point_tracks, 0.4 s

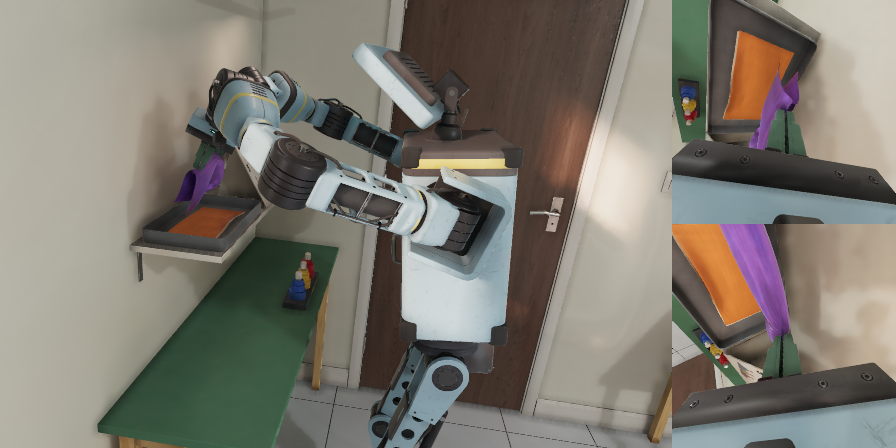R -310 -199 1289, -51 67 55, -84 -53 -13, 2. L -317 -142 1119, -50 68 53, -86 -43 -26, 2. Base. Camera 804, 9 -94 -33
0: (237.3, 113.5, 1.223)
1: (223.1, 151.1, 1.291)
2: (216.0, 146.6, 1.288)
10: (217.9, 121.3, 1.055)
11: (194.6, 160.1, 1.117)
12: (203.3, 164.4, 1.122)
base: (0.000, 0.000, 0.000)

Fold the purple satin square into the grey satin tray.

0: (237.1, 113.9, 1.224)
1: (223.2, 151.6, 1.291)
2: (215.6, 146.8, 1.288)
10: (217.3, 122.1, 1.056)
11: (194.4, 161.0, 1.118)
12: (202.4, 164.9, 1.123)
